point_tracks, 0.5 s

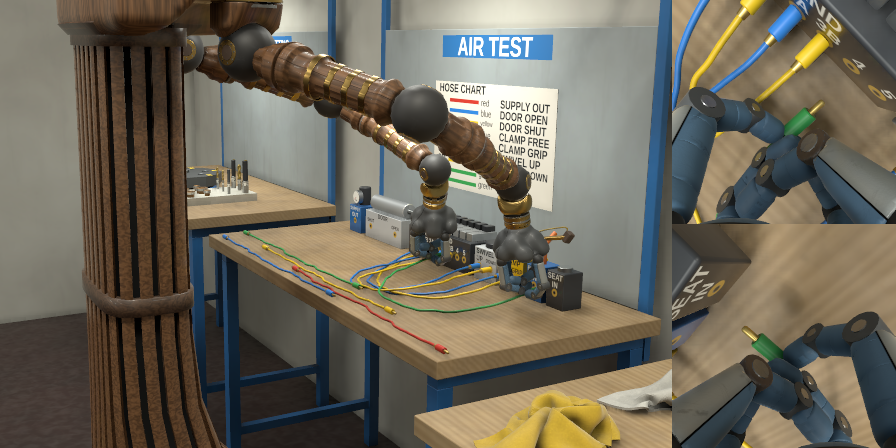R 447 173 2105, 18 94 28, -87 29 -40, 0, tips 0 35 115, 11 1 158, 0 -7 140, -12 1 157. L 263 100 2452, 3 84 54, 90 -26 36, 0, tips 0 -34 115, 12 -1 159, 0 7 139, -11 -1 158. Base. Camera 628, 0 -98 -20
0: (520.0, 248.9, 2.071)
1: (529.4, 295.5, 2.109)
2: (522.7, 298.2, 2.101)
3: (0.000, 0.035, 0.115)
4: (0.011, 0.001, 0.158)
5: (0.000, -0.007, 0.140)
6: (-0.012, 0.001, 0.157)
10: (432.6, 222.4, 2.387)
11: (434.6, 258.6, 2.455)
12: (428.3, 260.6, 2.448)
13: (0.000, -0.034, 0.115)
14: (0.012, -0.001, 0.159)
15: (0.000, 0.007, 0.139)
16: (-0.011, -0.001, 0.158)
base: (0.000, 0.000, 0.000)

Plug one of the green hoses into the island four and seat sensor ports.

0: (533.2, 252.5, 2.091)
1: (539.8, 299.7, 2.127)
2: (533.3, 302.0, 2.118)
3: (0.000, 0.034, 0.118)
4: (0.005, 0.001, 0.153)
5: (0.000, -0.011, 0.133)
6: (-0.006, 0.001, 0.153)
10: (443.7, 224.7, 2.409)
11: (443.5, 261.3, 2.475)
12: (437.2, 263.0, 2.467)
13: (0.000, -0.034, 0.121)
14: (0.006, -0.002, 0.154)
15: (0.000, 0.010, 0.134)
16: (-0.005, -0.001, 0.154)
